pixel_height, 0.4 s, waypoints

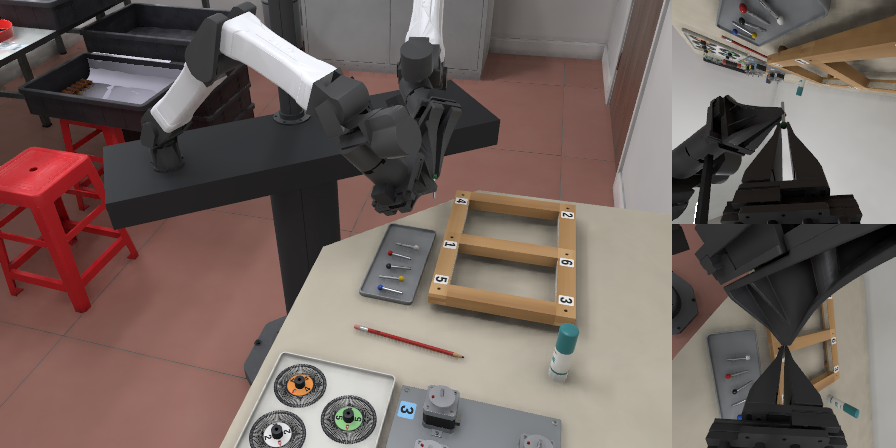R 134 571 855, 61 78 13, 73 -49 -47, 4. L 141 560 880, 19 24 -95, 90 34 26, 8. Camera 703, -3 60 80, 100 5 0

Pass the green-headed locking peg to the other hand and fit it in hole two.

R430184133500500500515 L433171143500500500496
